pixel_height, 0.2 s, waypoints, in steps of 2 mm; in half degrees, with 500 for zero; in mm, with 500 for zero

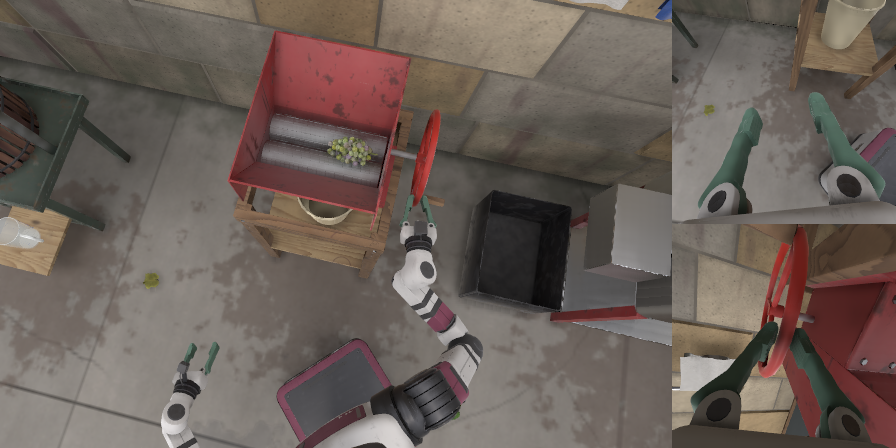R 212 1123 342, 6 25 97, -100 0 6, 17. L -404 1347 -50, 11 60 80, 97 -25 5, 60. Camera 1916, -1 97 24, 100 1 0

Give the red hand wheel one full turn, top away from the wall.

R414203381508500496491 L203347284500500500500
